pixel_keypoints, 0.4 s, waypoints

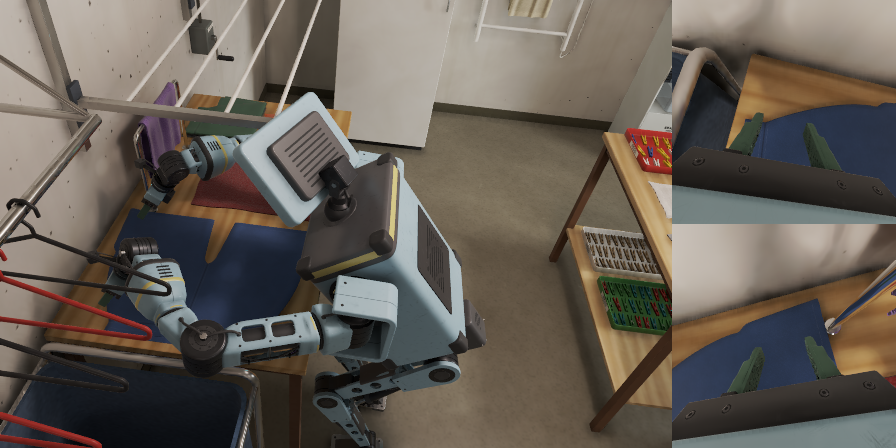R -582 -49 1622, -59 54 60, 13 -67 73, 57. L -596 179 1389, -60 54 59, 12 -67 73, 57. Base. Camera 1994, 6 -72 -69

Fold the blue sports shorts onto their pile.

R315449512 L296578514
